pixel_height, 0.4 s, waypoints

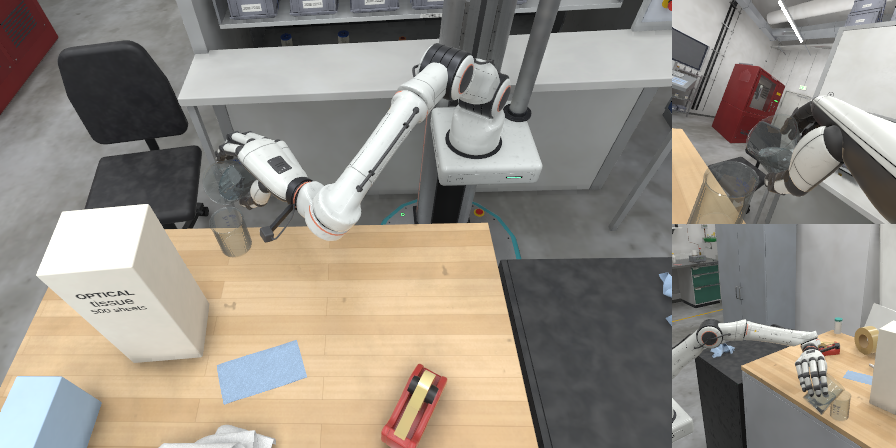R -274 712 697, -62 67 40, -36 -70 62, 83, tips 21 14 177, 30 119 178, 6 119 178, -18 114 172, -38 122 156. Camera 846, -6 79 62, 100 7 0

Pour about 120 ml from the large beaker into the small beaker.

R232179141518500495485t501531496i500483499m500490498r500498501l499505499
